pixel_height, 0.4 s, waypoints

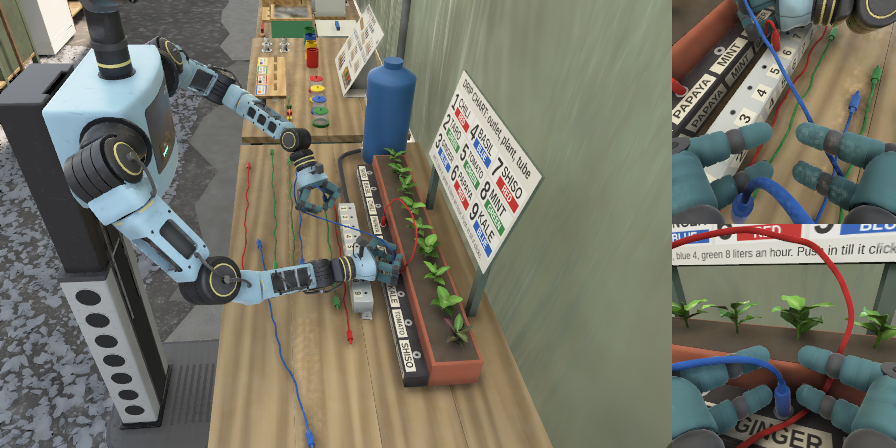R 193 849 912, 94 1 33, 33 -2 -94, 20, tips 19 -18 110, 19 18 109, -19 18 109, -19 -18 109. L -3 847 1076, 39 69 -61, -86 3 -51, 16, tips 19 16 109, 19 -16 109, -19 -16 109, -19 15 109. Base. Camera 926, 2 63 77, 100 -3 0

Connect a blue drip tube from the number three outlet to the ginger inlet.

R401256078500500500499t500501499i500500500m500501500r500500500 L315218046555497527499t500500500i500500500m500501500r500502501 B500500500
